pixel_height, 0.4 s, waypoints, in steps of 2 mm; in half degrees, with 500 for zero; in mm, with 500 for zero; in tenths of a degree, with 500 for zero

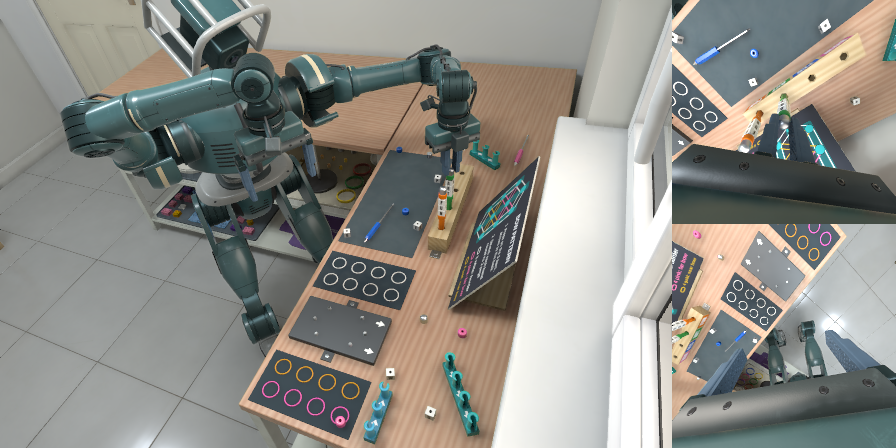R -173 538 688, 0 100 0, -88 0 -47, 110. L 177 701 880, 0 100 0, 95 0 31, 15. Base. Camera 1638, -9 69 72, 99 13 0

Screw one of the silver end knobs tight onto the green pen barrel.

R281180550 L450167468500484500485 B500500500
